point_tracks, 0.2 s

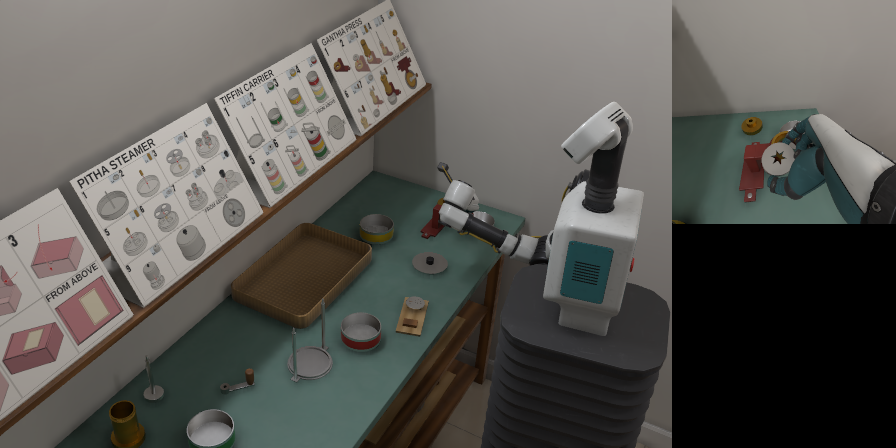R 367 -54 2409, -34 40 85, 82 -33 48, 33, tips 15 13 124, 15 78 125, 6 44 68, -10 42 60, -22 40 55. Base. Camera 1457, 0 -82 -57
0: (469.9, 189.2, 2.306)
1: (445.1, 208.5, 2.396)
2: (457.5, 203.2, 2.421)
3: (0.015, 0.013, 0.124)
4: (0.015, 0.078, 0.125)
5: (0.006, 0.044, 0.068)
6: (-0.010, 0.042, 0.060)
7: (-0.022, 0.040, 0.055)
base: (0.000, 0.000, 0.000)

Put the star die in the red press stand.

0: (479.1, 186.4, 2.325)
1: (455.5, 205.2, 2.417)
2: (463.9, 201.3, 2.436)
3: (0.016, 0.018, 0.124)
4: (0.016, 0.074, 0.125)
7: (-0.021, 0.040, 0.054)
